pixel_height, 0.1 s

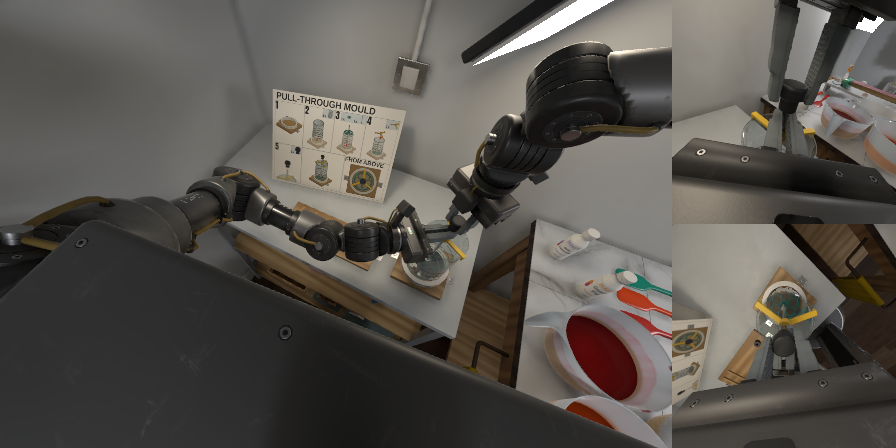R 260 445 271, 0 100 0, 40 0 -91, 29. L 257 486 270, 98 13 17, 18 -1 -98, 7. Base. Head 21 59. Camera 706, 0 86 51, 100 0 0

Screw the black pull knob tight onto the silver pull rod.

R457222260500556500471 L448231220500500500494 B500500500 E500499
